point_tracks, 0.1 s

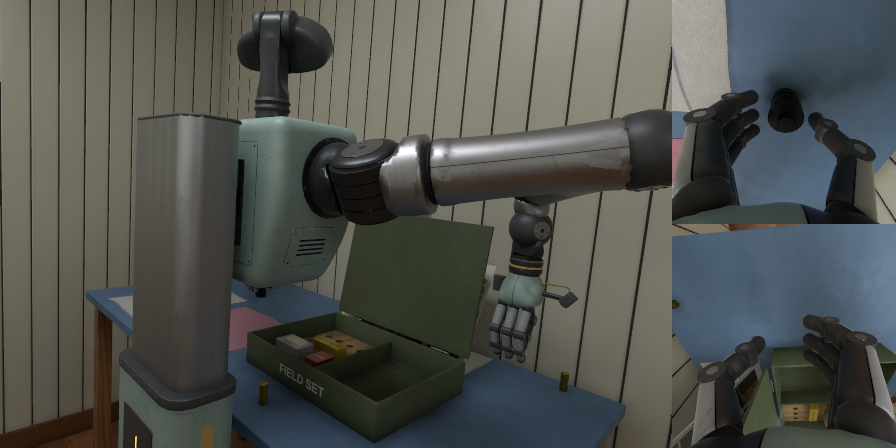R 353 239 845, -7 99 12, -71 4 -70, 43, tips 0 -31 145, 23 30 146, 0 30 147, -23 30 147. L -279 231 1620, -6 99 11, 72 -3 70, 57, tips 0 38 145, 23 -37 146, 0 -37 147, -23 -37 147. Base. Camera 1266, 7 -99 -11
0: (522.4, 285.2, 0.831)
1: (521.8, 341.2, 0.868)
2: (508.2, 348.8, 0.823)
3: (0.000, -0.031, 0.145)
4: (0.023, 0.030, 0.146)
5: (0.000, 0.030, 0.147)
6: (-0.023, 0.030, 0.147)
10: (262.1, 253.0, 1.607)
11: (269.2, 283.1, 1.647)
12: (251.9, 285.8, 1.593)
13: (0.000, 0.038, 0.145)
14: (0.023, -0.037, 0.146)
15: (0.000, -0.037, 0.147)
16: (-0.023, -0.037, 0.147)
base: (0.000, 0.000, 0.000)

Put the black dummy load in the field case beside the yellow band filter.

0: (522.4, 285.3, 0.831)
1: (521.8, 341.2, 0.868)
2: (508.2, 348.9, 0.823)
10: (262.1, 253.0, 1.607)
11: (268.6, 283.3, 1.646)
12: (252.5, 285.8, 1.595)
13: (0.000, 0.034, 0.145)
14: (0.023, -0.034, 0.146)
15: (0.000, -0.033, 0.147)
16: (-0.023, -0.033, 0.147)
